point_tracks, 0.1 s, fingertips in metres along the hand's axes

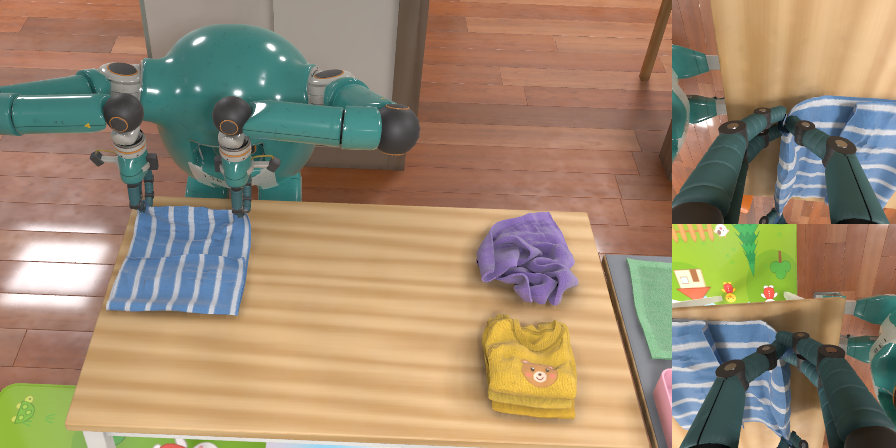R -391 -41 1723, -2 69 72, 4 -72 69, 0, tips 0 -5 145, 12 -1 145, -12 4 147. L -192 -33 1719, -1 70 71, -2 71 -70, 0, tips 0 9 146, 12 -4 147, -12 -7 147. Base. Camera 1993, 2 -73 -68
0: (132.2, 158.6, 1.636)
1: (140.3, 206.4, 1.716)
2: (142.3, 199.5, 1.729)
3 thumb: (0.000, -0.005, 0.145)
4 index: (0.012, -0.001, 0.145)
5 middle: (-0.012, 0.004, 0.147)
10: (235.7, 162.1, 1.634)
11: (239.4, 210.2, 1.712)
12: (240.4, 203.3, 1.726)
13 thumb: (0.000, 0.009, 0.146)
14 index: (0.012, -0.004, 0.147)
15 middle: (-0.012, -0.007, 0.147)
base: (0.000, 0.000, 0.000)

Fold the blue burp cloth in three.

0: (127.4, 158.8, 1.604)
1: (136.5, 206.0, 1.687)
2: (138.3, 198.6, 1.700)
3 thumb: (0.000, 0.004, 0.141)
4 index: (0.012, -0.005, 0.143)
5 middle: (-0.012, -0.004, 0.143)
10: (234.2, 161.6, 1.603)
11: (238.1, 209.6, 1.684)
12: (239.1, 202.3, 1.698)
13 thumb: (0.000, -0.002, 0.141)
14 index: (0.012, 0.003, 0.143)
15 middle: (-0.012, 0.003, 0.143)
